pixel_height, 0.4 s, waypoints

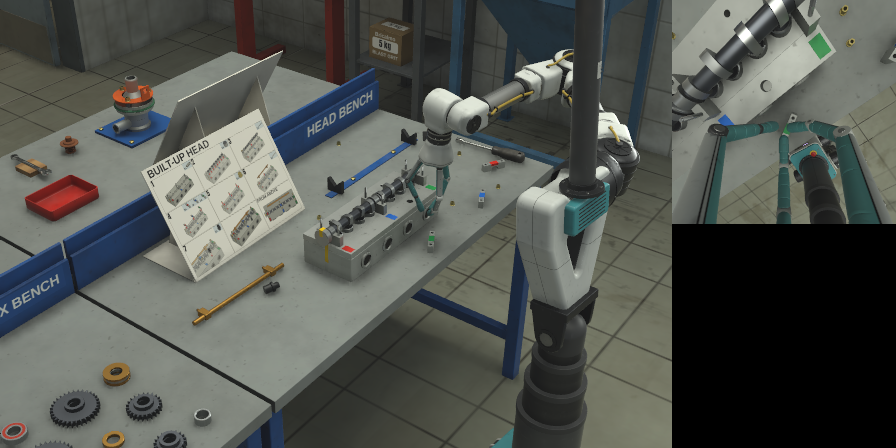R 216 1292 2051, -8 100 2, 95 8 -29, 14, tips 0 -16 197, 10 6 196, -11 6 196. Base. Camera 1388, -1 54 84, 100 2 0

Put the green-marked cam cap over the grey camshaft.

R433229049501486502520t500492502i511506503m490506503 B500500500
